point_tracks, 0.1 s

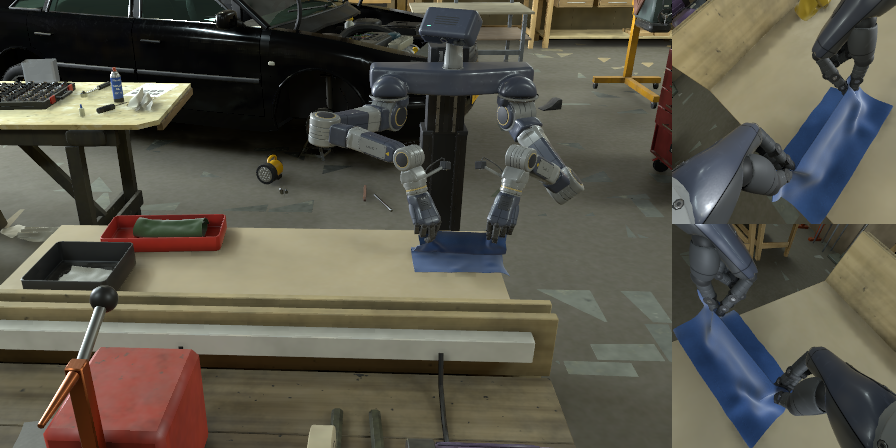R 267 35 1886, 6 74 67, 33 62 -71, 0, tips 14 39 125, 24 50 126, 6 50 127, -10 43 56, -22 42 51. L 443 36 1876, -2 73 68, 42 -61 67, 0, tips 12 -40 124, 22 -47 125, 3 -50 127, -10 -43 56, -22 -42 51. Base. Camera 1744, -1 -90 -43
0: (429.5, 203.6, 1.806)
1: (426.6, 233.2, 1.894)
2: (429.6, 237.6, 1.879)
3: (0.014, 0.039, 0.125)
4: (0.024, 0.050, 0.126)
5: (0.006, 0.050, 0.127)
6: (-0.010, 0.043, 0.056)
7: (-0.022, 0.042, 0.051)
10: (498.4, 203.8, 1.794)
11: (491.6, 233.4, 1.883)
12: (489.8, 237.8, 1.869)
13: (0.012, -0.040, 0.124)
14: (0.022, -0.047, 0.125)
15: (0.003, -0.050, 0.127)
16: (-0.010, -0.043, 0.056)
17: (-0.022, -0.042, 0.051)
base: (0.000, 0.000, 0.000)

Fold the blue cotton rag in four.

0: (430.1, 209.3, 1.795)
1: (426.8, 236.5, 1.888)
2: (429.7, 241.4, 1.875)
3: (0.018, 0.067, 0.114)
4: (0.020, 0.036, 0.120)
5: (0.005, 0.036, 0.119)
6: (-0.010, 0.042, 0.056)
7: (-0.021, 0.041, 0.051)
10: (499.2, 210.0, 1.784)
11: (492.2, 237.3, 1.877)
12: (490.5, 242.1, 1.865)
13: (0.017, -0.063, 0.114)
14: (0.020, -0.038, 0.121)
15: (0.005, -0.036, 0.119)
